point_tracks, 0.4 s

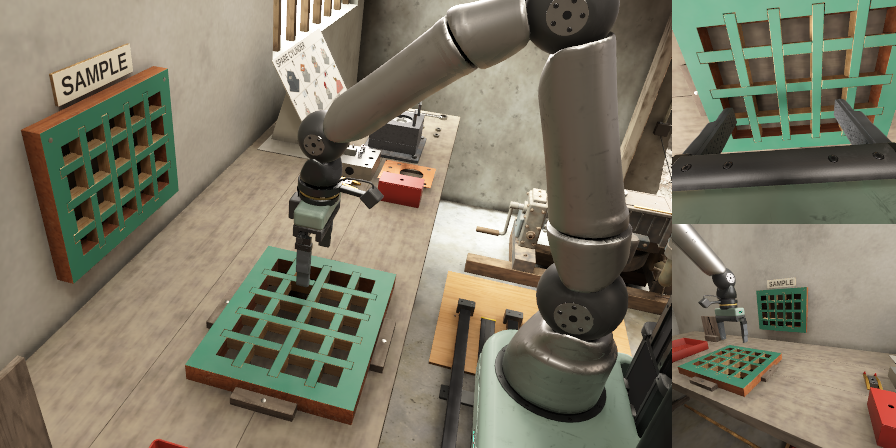R -37 58 944, -8 84 53, -27 50 -83, 110. Camera 690, 7 -84 -53
0: (318.1, 195.9, 0.880)
1: (324.4, 237.6, 0.997)
2: (301.1, 279.6, 0.890)

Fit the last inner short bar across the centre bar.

0: (338.1, 184.5, 0.853)
1: (342.5, 228.8, 0.971)
2: (320.7, 270.9, 0.863)
